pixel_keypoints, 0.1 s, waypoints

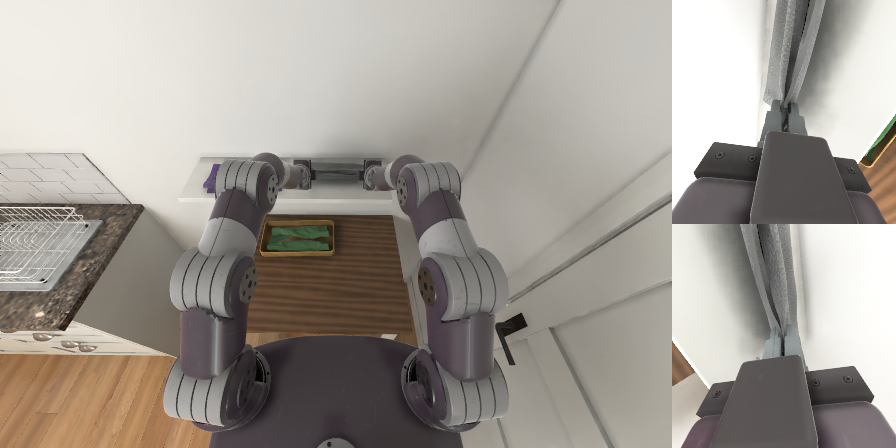R 110 -188 900, -9 -28 96, 0 -96 -28, 8. L -100 -188 903, 11 -26 96, -1 97 26, 12. Base. Head 0 52. Camera 1015, 0 -61 -79

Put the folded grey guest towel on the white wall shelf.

R536439497529437496529430500 L464438498472438497472429500 B500500500 E503499
